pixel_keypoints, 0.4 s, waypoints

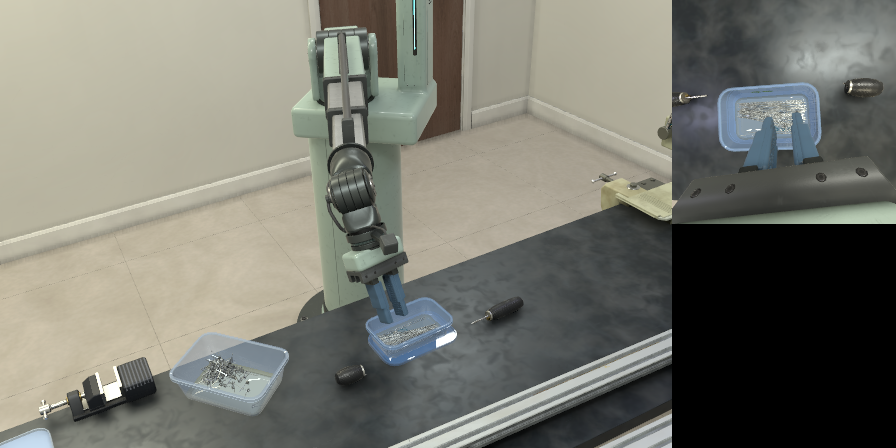R 96 150 1159, 32 94 15, -82 35 -45, 22. Camera 792, -7 -85 -52

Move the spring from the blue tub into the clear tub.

R538556512567645511550659513
